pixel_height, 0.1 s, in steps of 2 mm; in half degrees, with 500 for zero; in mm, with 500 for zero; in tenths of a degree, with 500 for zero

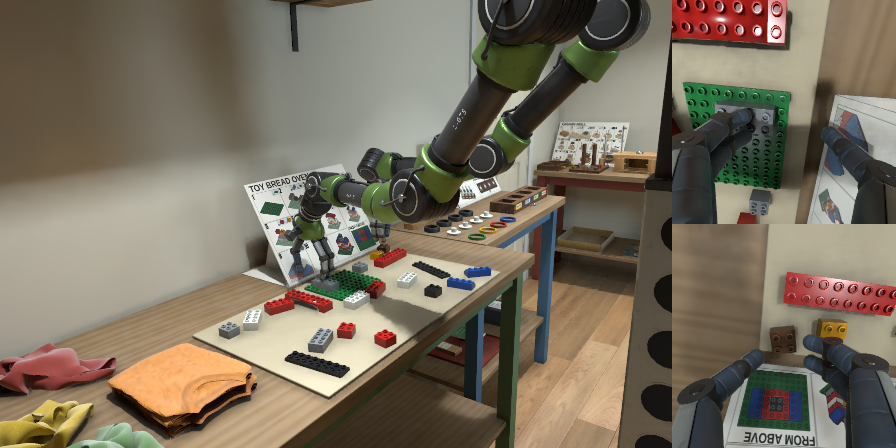R 126 451 1534, -1 100 -2, -44 -2 -90, 39, tips 0 -29 145, 12 27 147, -12 27 147. L -80 465 1276, 5 100 -4, -75 6 66, 72, tips 0 48 146, 12 -41 148, -12 -41 148. Base. Camera 1317, -1 26 97, 100 4 0

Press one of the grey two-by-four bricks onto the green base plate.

R382234433500500500501t500500501i500500500m500500500 L311269428504499505490t500501499i500510500m500506500 B500500500
